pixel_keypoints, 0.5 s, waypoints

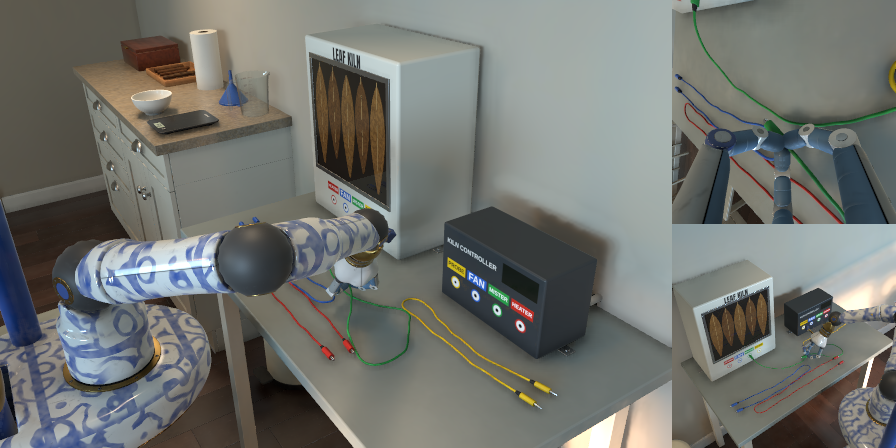R 26 124 1325, -11 46 88, 21 88 -43, 2, tips 0 -8 130, 7 3 133, -10 4 132. Base. Camera 758, -5 -89 -46

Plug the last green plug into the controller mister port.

R528543451525571457526583458t500507496i485493488m515494489 B500500500
